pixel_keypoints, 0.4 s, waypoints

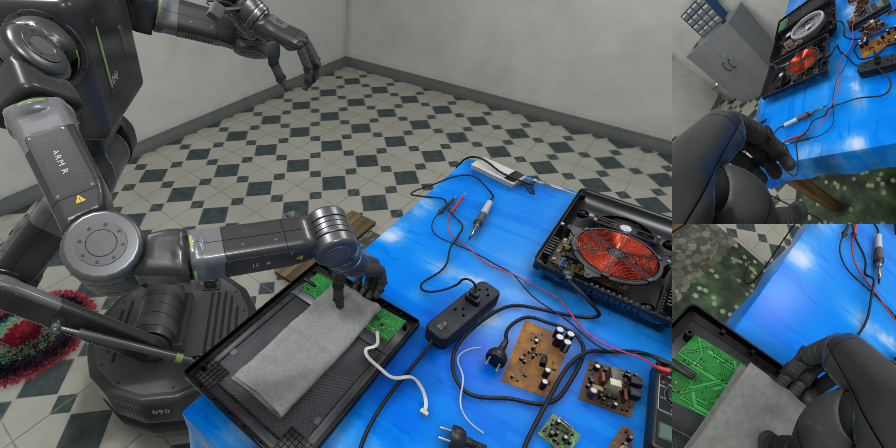R 26 140 838, -10 85 52, 62 -36 69, 39, tips 15 20 124, 21 74 125, 4 73 125, -12 74 122, -28 76 109. L -83 -294 905, 17 80 58, -96 -1 29, 28, tips 15 -25 124, 21 -68 125, 4 -68 125, -12 -69 122, -28 -71 109. Camera 667, 0 -78 -63

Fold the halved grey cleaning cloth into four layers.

R520530501504615502519598495t500508500i500501500m500493500r500491500l500491500 L446199500449291500470289500t500500500m500499500r500500500l500500501
